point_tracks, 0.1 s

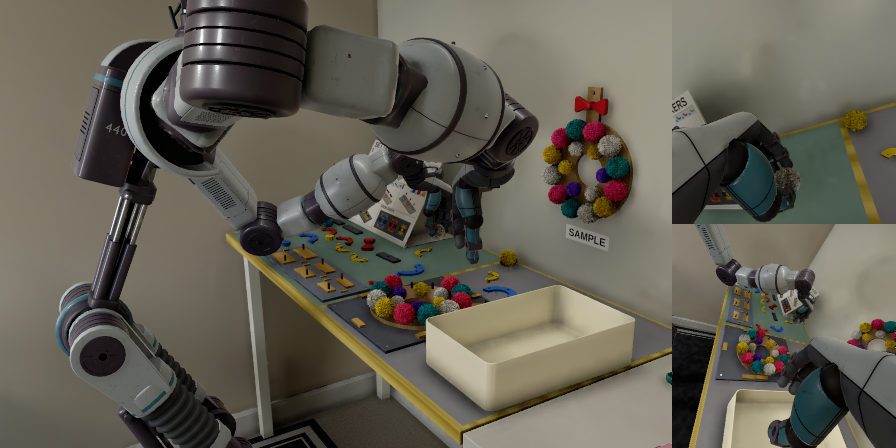R 229 36 1084, 4 96 29, 6 -29 95, 49, tips 21 23 153, 33 93 154, 9 93 154. L 275 10 1721, 5 95 31, -64 26 -72, 23, tips 20 -37 152, 33 -80 154, 9 -81 153. Base. Camera 620, -5 -96 -29
0: (470.2, 175.4, 1.049)
1: (471.6, 250.8, 1.051)
2: (465.9, 237.5, 1.117)
3: (0.021, 0.023, 0.153)
4: (0.033, 0.093, 0.154)
5: (0.009, 0.093, 0.154)
10: (436.4, 183.7, 1.684)
11: (432.2, 228.7, 1.705)
12: (440.6, 224.5, 1.736)
13: (0.020, -0.037, 0.152)
14: (0.033, -0.080, 0.154)
15: (0.009, -0.081, 0.153)
base: (0.000, 0.000, 0.000)

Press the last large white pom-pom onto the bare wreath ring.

0: (470.1, 175.2, 1.049)
1: (471.6, 250.6, 1.051)
2: (465.9, 237.4, 1.117)
3: (0.022, 0.024, 0.153)
4: (0.033, 0.092, 0.154)
5: (0.009, 0.092, 0.154)
10: (431.1, 189.1, 1.634)
11: (428.3, 234.8, 1.659)
12: (433.5, 231.8, 1.681)
13: (0.024, -0.056, 0.146)
14: (0.032, -0.069, 0.151)
15: (0.008, -0.074, 0.151)
